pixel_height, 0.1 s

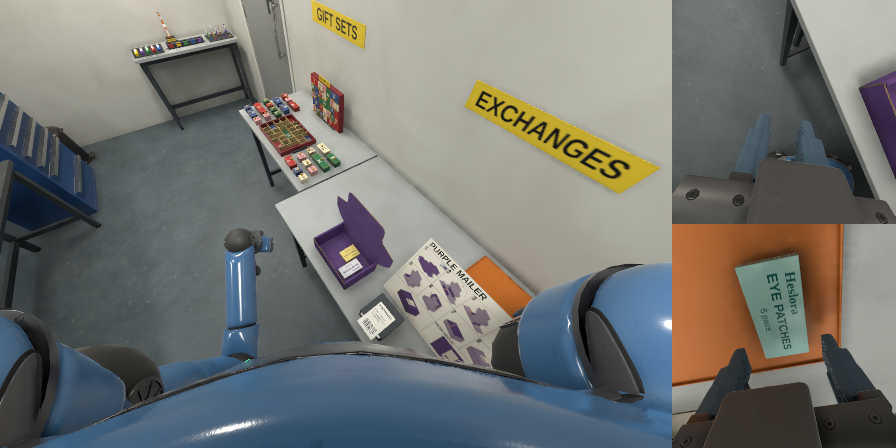R 694 875 140, -14 99 -8, 52 0 -86, 75. L -263 745 390, 1 91 41, 100 0 -2, 30. Base. Camera 927, 0 84 55, 100 0 0

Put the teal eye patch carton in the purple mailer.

R523324031502500496497 L265245182500500500500 B500500500
